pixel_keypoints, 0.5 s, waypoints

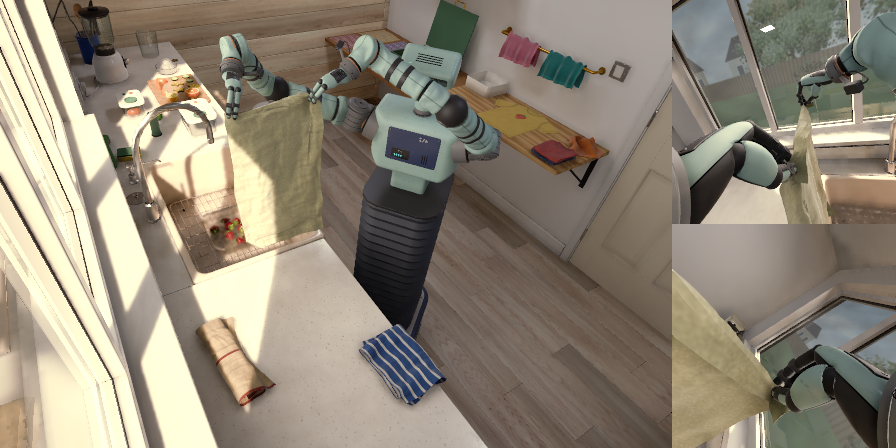R -275 -290 1182, -14 97 21, 20 24 -95, 0, tips 14 37 103, 19 47 105, 3 44 104. L -64 -362 1278, -60 52 61, 44 -43 79, 0, tips 14 -37 103, 17 -49 106, 4 -44 104. Base. Camera 2063, 6 -74 -67

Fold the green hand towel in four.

R396264515391331515390331515t501515493i498488495m501497499 L497268513473307514469309515t501487494i500513494m500504498 B500500500
